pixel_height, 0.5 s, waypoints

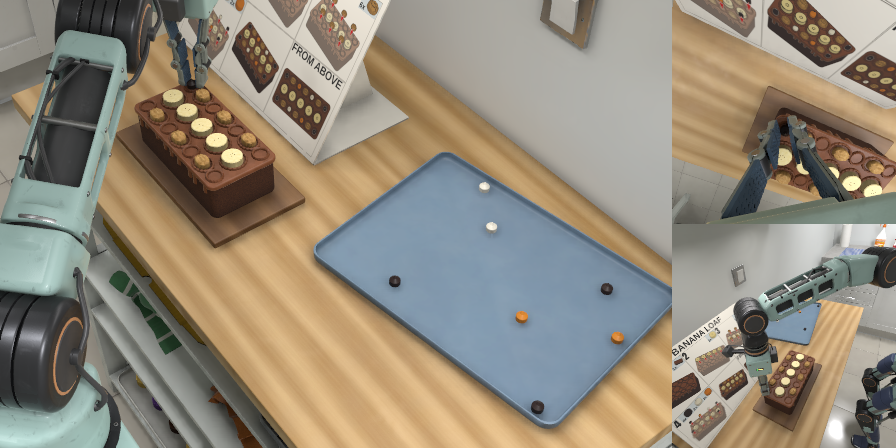R -220 961 1244, 0 100 0, 97 0 -25, 15. Base. Camera 1066, 0 72 69, 100 0 0

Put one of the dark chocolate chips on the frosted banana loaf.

R191071104500500500515 B500500500
